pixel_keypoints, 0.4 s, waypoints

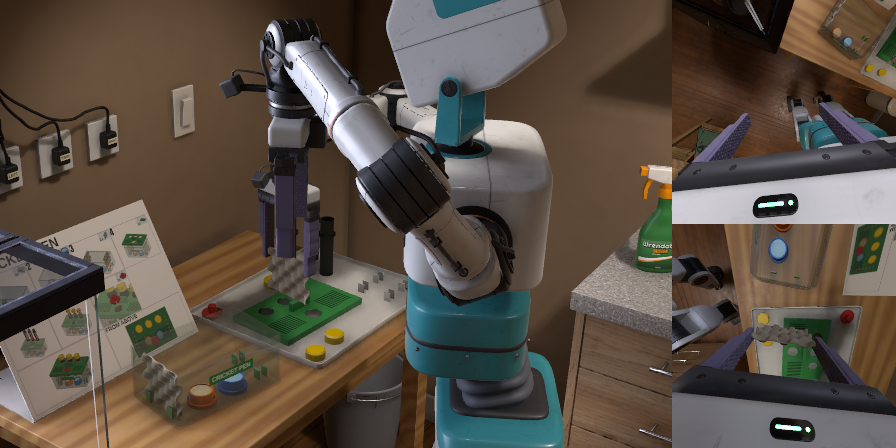R -94 71 1995, -2 92 40, -70 -30 65, 110. L -60 5 1398, -2 92 40, 9 -40 91, 128. Base. Camera 1063, 2 -92 -40

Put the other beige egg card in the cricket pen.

R411491454433596454391562456 L456381500462473500448537500
